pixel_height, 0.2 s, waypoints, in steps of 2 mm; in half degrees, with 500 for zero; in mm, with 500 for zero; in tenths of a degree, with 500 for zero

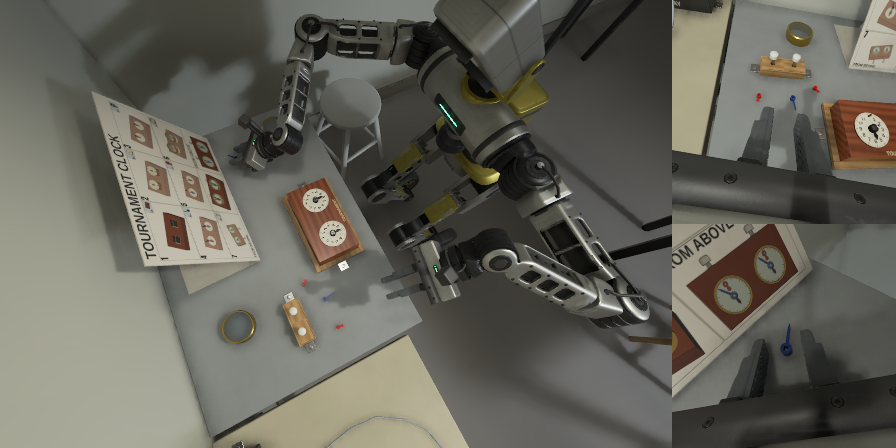R -274 758 477, -80 59 14, 17 0 99, 34. L 125 623 84, -78 58 -23, -28 0 96, 22. Base. Camera 1578, 2 94 34, 100 -2 0

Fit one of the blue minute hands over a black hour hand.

R235155409500500500500 L390286478 B500500500
